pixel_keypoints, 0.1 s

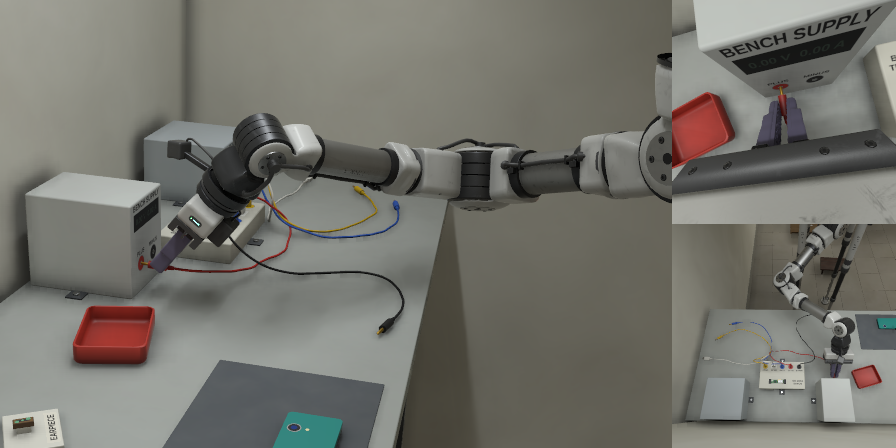R -236 49 1197, -64 67 37, 19 -34 92, 9. Camera 524, 6 -94 -34

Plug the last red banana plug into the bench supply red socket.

R371463502317554505323546498
